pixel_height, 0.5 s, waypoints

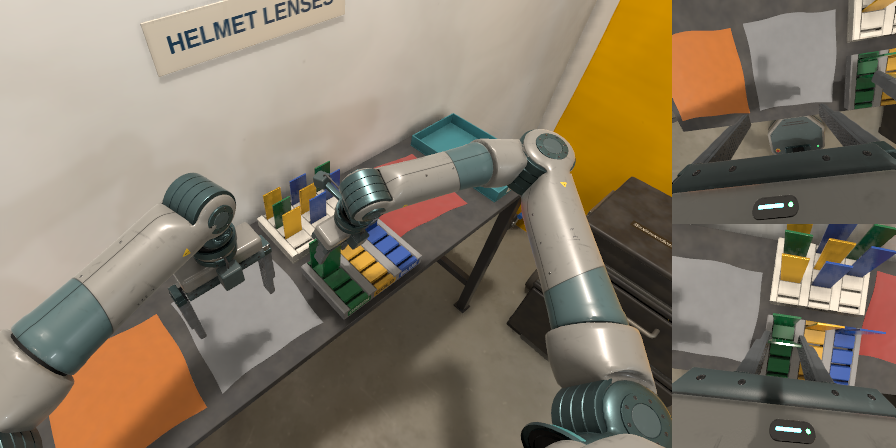R -3 713 535, -22 94 27, 77 0 64, 51. L -170 641 356, 0 100 0, 77 0 64, 128. Base. Camera 829, 1 76 65, 100 -1 0

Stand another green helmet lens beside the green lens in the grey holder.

R330253101499499501496 L235306188499500500500 B500500500
